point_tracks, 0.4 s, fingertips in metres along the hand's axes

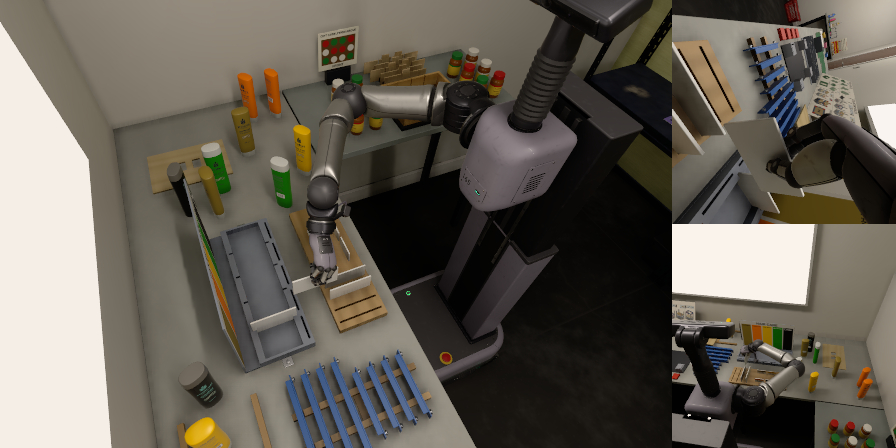R -45 124 957, -37 69 62, 39 72 -58, 0, tips 13 34 104, 21 44 105, 5 45 105, -9 36 47. Base. Camera 955, 1 -60 -80
0: (334.7, 241.9, 0.884)
1: (313.9, 273.0, 0.963)
2: (317.0, 279.9, 0.952)
3 thumb: (0.013, 0.034, 0.104)
4 index: (0.021, 0.044, 0.105)
5 middle: (0.005, 0.045, 0.105)
6 ring: (-0.009, 0.036, 0.047)
base: (0.000, 0.000, 0.000)

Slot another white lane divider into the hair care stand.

0: (282.7, 238.3, 0.900)
1: (265.0, 271.0, 0.975)
2: (267.6, 277.7, 0.962)
3 thumb: (0.018, 0.067, 0.084)
4 index: (0.016, 0.029, 0.097)
5 middle: (0.004, 0.028, 0.094)
